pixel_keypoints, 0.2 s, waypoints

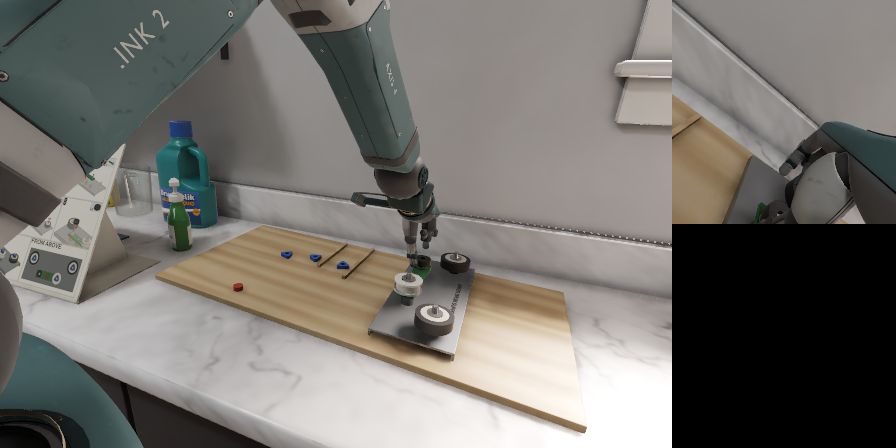R 170 52 722, 9 87 48, 58 -44 69, 35, tips 11 9 124, 15 76 125, 6 43 74. Base. Camera 362, 3 -94 -34

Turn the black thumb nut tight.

R600456518592542522602526510t507511500i500500500m500500499 B500500500
